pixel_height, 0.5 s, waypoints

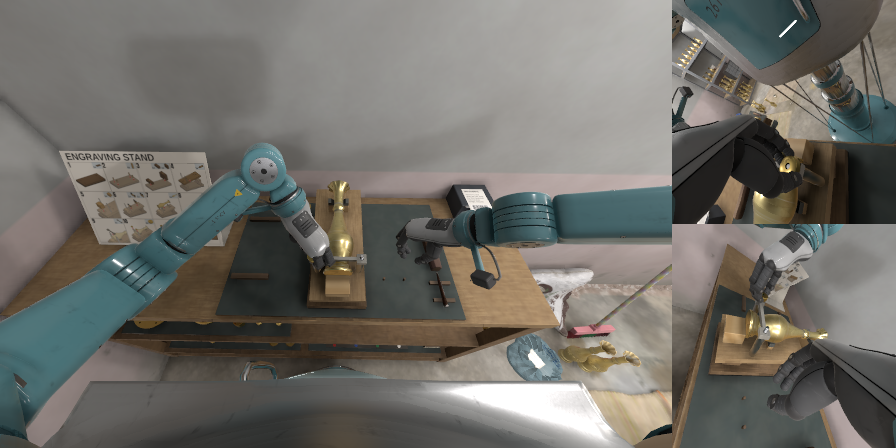R 173 441 254, 0 100 0, -76 0 65, 16, tips 16 31 124, 24 62 125, 7 62 125. L -50 435 251, 0 98 18, -73 -12 67, 21, tips 17 -29 124, 24 -64 125, 6 -65 125. Base. Head 0 52. Camera 644, 0 79 61, 100 0 0

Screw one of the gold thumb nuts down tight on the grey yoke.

R412255202500500500501t500499500i500500500m500500500 L313254208500620521485t500470488i498514495m500513494 B500500500
